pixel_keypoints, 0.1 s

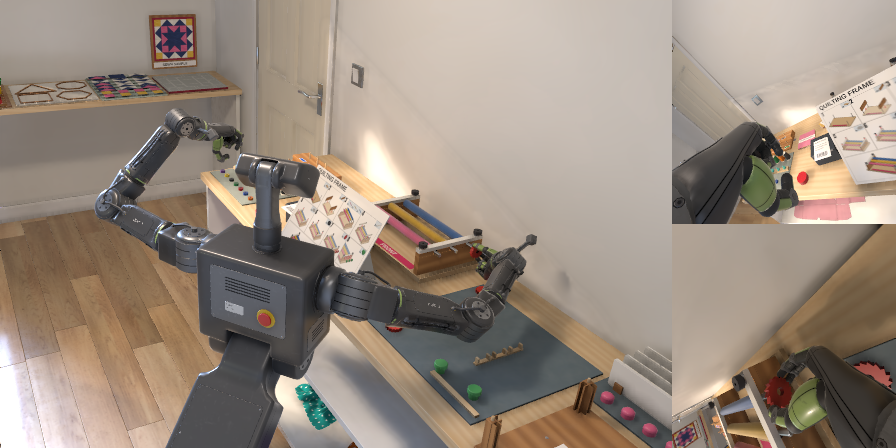R 441 88 2078, -50 -40 77, 40 67 62, 39, tips 15 19 124, 24 73 125, 6 73 125, -10 43 56, -22 42 51. L -311 -208 2021, 22 69 69, -61 65 -46, 16, tips 17 -26 107, 17 -69 108, 6 -44 74, -10 -40 66, -22 -39 60. Base. Camera 1857, 6 -90 -44

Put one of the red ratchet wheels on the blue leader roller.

R667567501639533503642548499t502520496i499489498m500490498r500500500l500500500 L383349500392402499401389501t500500500i500500500m500500500r500501500l501500500 B500500500
